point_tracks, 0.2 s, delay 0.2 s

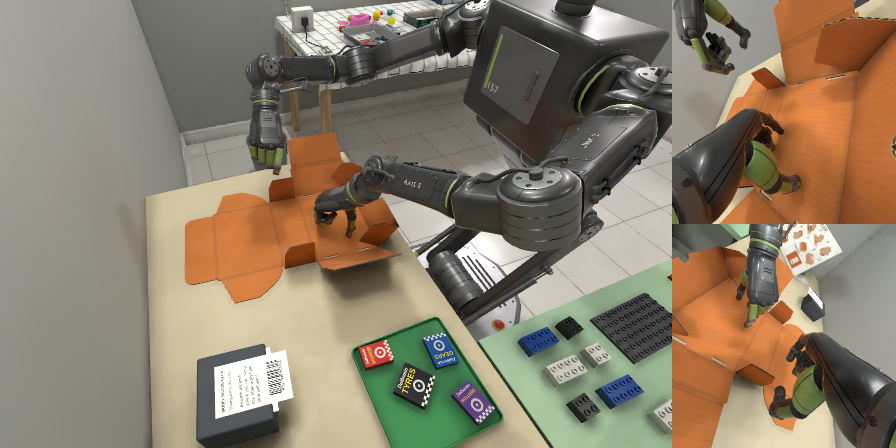R -153 -138 857, -12 74 66, 22 67 -71, 26, tips 17 18 106, 17 76 108, 6 44 74, -10 40 66, -21 39 59. L -6 4 846, -6 75 66, 87 37 -33, 48, tips 13 -4 123, 15 -89 124, 6 -44 75, -10 -40 66, -21 -39 60. Base. Camera 1415, 1 -69 -73
0: (273.2, 121.7, 0.778)
1: (272.4, 161.9, 0.874)
2: (274.1, 172.3, 0.841)
3: (0.017, 0.018, 0.106)
4: (0.017, 0.076, 0.108)
5: (0.006, 0.044, 0.074)
6: (-0.010, 0.040, 0.066)
7: (-0.021, 0.039, 0.059)
10: (335.6, 184.4, 0.767)
11: (344.7, 229.9, 0.835)
12: (320.6, 219.7, 0.858)
13: (0.013, -0.004, 0.123)
14: (0.015, -0.089, 0.124)
15: (0.006, -0.044, 0.075)
16: (-0.010, -0.040, 0.066)
17: (-0.021, -0.039, 0.060)
base: (0.000, 0.000, 0.000)

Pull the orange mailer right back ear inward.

0: (276.8, 145.9, 0.810)
1: (272.9, 180.5, 0.907)
2: (275.3, 191.9, 0.877)
4: (0.017, 0.075, 0.108)
7: (-0.021, 0.039, 0.060)
10: (336.3, 190.6, 0.776)
11: (342.8, 234.1, 0.847)
12: (324.2, 226.2, 0.864)
13: (0.014, -0.016, 0.123)
14: (0.016, -0.084, 0.125)
